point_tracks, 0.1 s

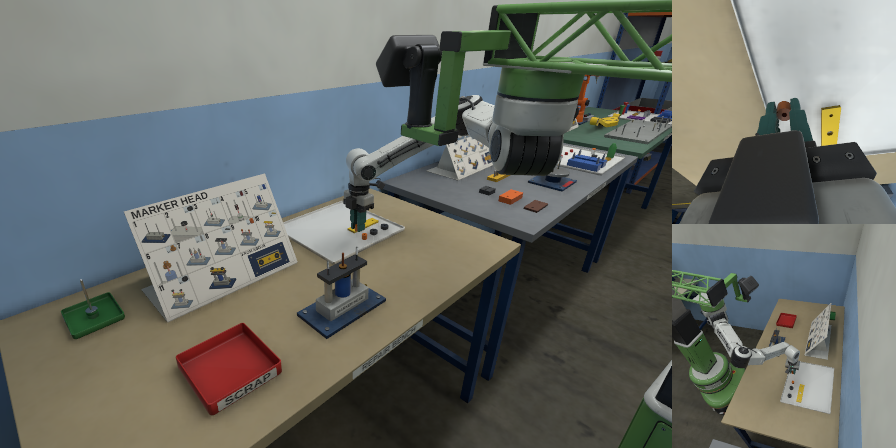R 74 7 1332, 0 89 45, -68 -33 65, 19. Base. Camera 1484, 0 -89 -45
0: (357.8, 192.1, 1.278)
1: (361.0, 227.0, 1.319)
2: (352.8, 223.2, 1.345)
base: (0.000, 0.000, 0.000)

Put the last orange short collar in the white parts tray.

0: (357.4, 201.3, 1.310)
1: (358.5, 234.1, 1.358)
2: (354.4, 232.0, 1.371)
